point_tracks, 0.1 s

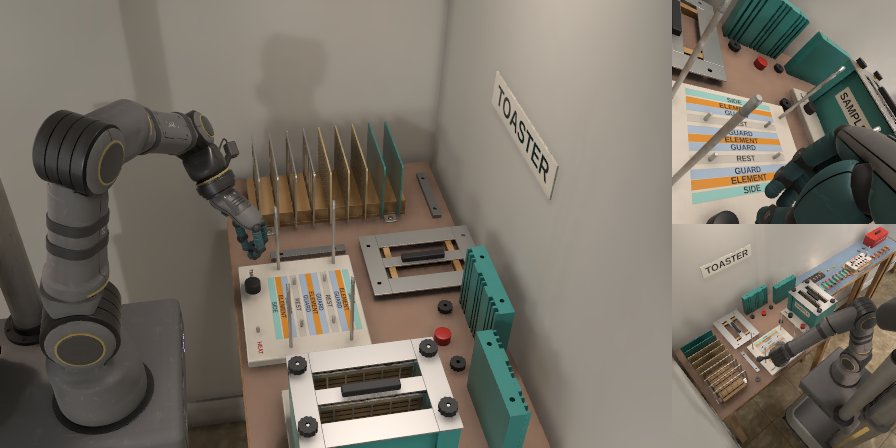R -144 40 1321, -1 76 66, 76 43 -48, 7, tips 13 30 104, 18 49 105, 4 49 105. Base. Camera 1009, 0 -76 -65
0: (244.2, 191.2, 1.242)
1: (243.6, 243.4, 1.328)
2: (255.0, 250.5, 1.314)
3: (0.013, 0.030, 0.104)
4: (0.018, 0.049, 0.105)
5: (0.004, 0.049, 0.105)
base: (0.000, 0.000, 0.000)

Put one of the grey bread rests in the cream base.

0: (250.2, 157.7, 1.203)
1: (247.6, 211.1, 1.292)
2: (261.3, 217.6, 1.282)
3: (0.013, 0.029, 0.104)
